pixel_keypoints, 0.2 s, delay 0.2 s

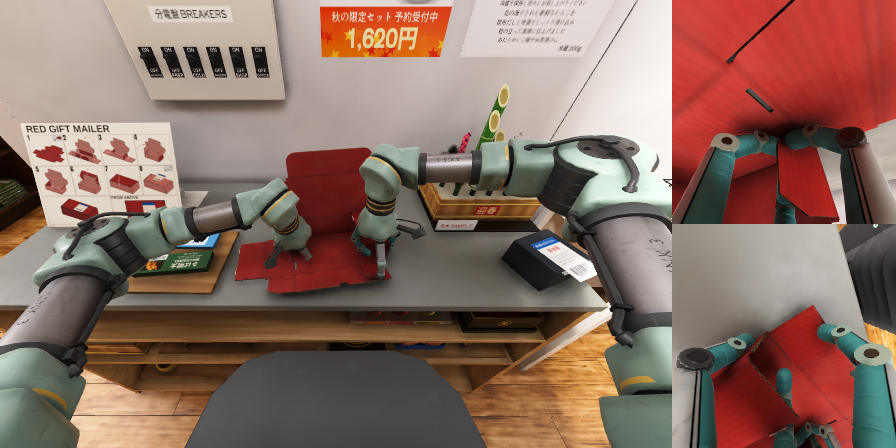R 95 80 593, 1 76 65, -85 35 -39, 61, tips 0 -46 147, 51 20 148, -13 8 138. L -100 70 662, 8 47 88, -99 11 3, 3, tips 0 11 131, 1 -8 131, -10 -3 133. Base. Head 0 42. Camera 498, 0 -74 -67

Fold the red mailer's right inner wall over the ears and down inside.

R557469421555521441528536427t500503498i485503498m482507505 L454513512463541509468540509t500494498i499508495m510503494 B500500500
